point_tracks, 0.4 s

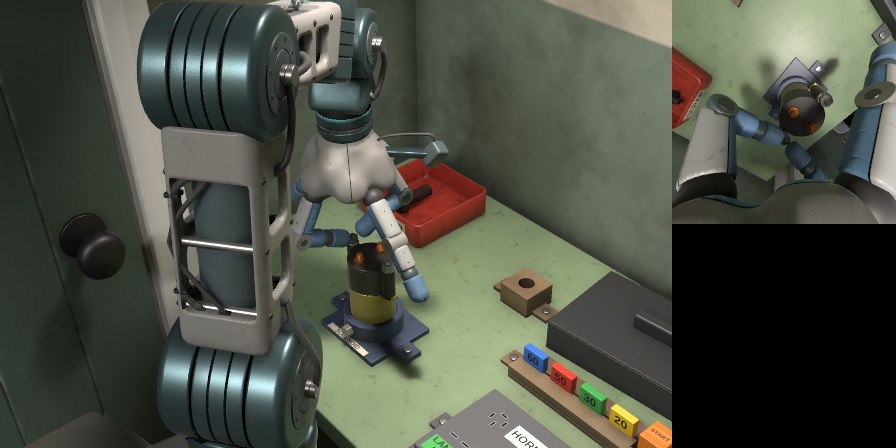R 21 28 1087, 7 81 59, -84 37 -41, 11, tips 0 -14 128, 124 0 138, 0 15 128, -123 0 138. Camera 767, -7 -81 -59
0: (346.6, 159.7, 1.016)
1: (364.1, 241.8, 1.093)
2: (342.4, 251.8, 1.081)
3: (0.000, -0.014, 0.128)
4: (0.124, 0.000, 0.138)
5: (0.000, 0.015, 0.128)
6: (-0.123, 0.000, 0.138)

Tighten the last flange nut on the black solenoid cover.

0: (346.7, 159.6, 1.016)
1: (361.3, 243.0, 1.091)
2: (345.5, 250.3, 1.082)
3: (0.000, -0.010, 0.127)
5: (0.000, 0.011, 0.126)
6: (-0.123, 0.000, 0.139)
